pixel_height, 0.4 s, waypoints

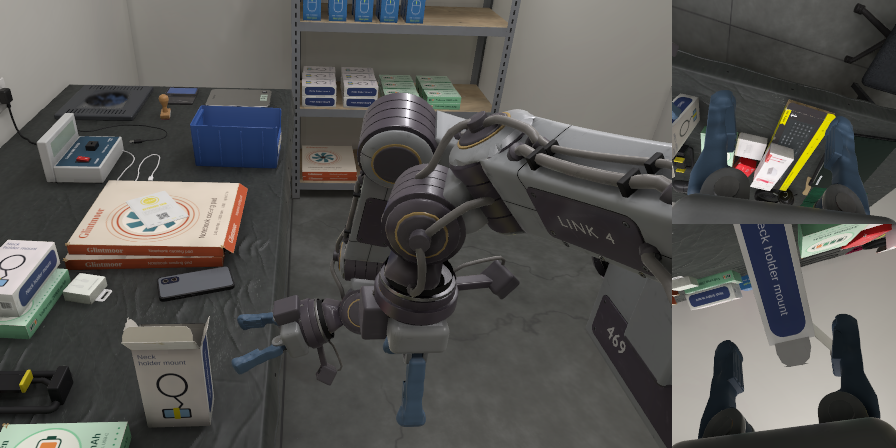R -110 578 590, -94 34 -5, 6 0 -100, 72. L 78 400 370, 0 100 0, 6 0 -100, 72. Base. Camera 726, 2 53 84, 100 -4 0

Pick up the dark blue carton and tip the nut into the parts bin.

R188355118501499500500 L402375326 B500500500
